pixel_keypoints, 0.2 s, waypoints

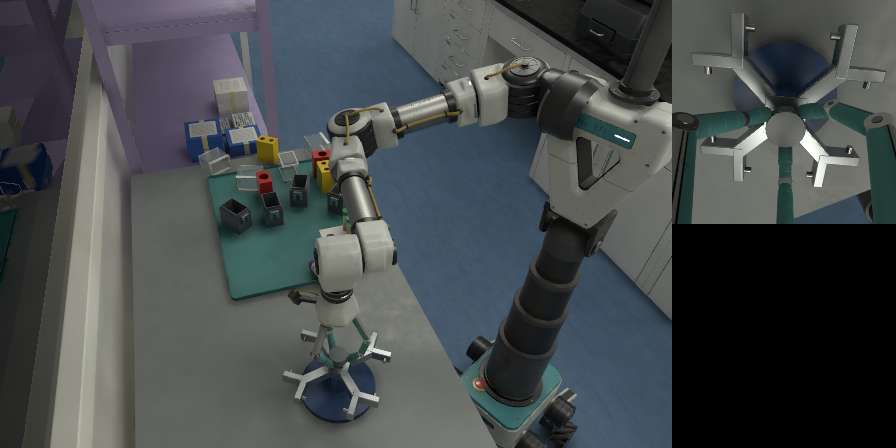R 2 278 1083, 0 75 66, 67 -49 56, 33, tips 0 -20 199, 20 10 199, -21 14 199. Base. Camera 1054, 1 -75 -66

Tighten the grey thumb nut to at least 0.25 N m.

R501642499487699508514692491t500537484i452477475m546470475 B500500500
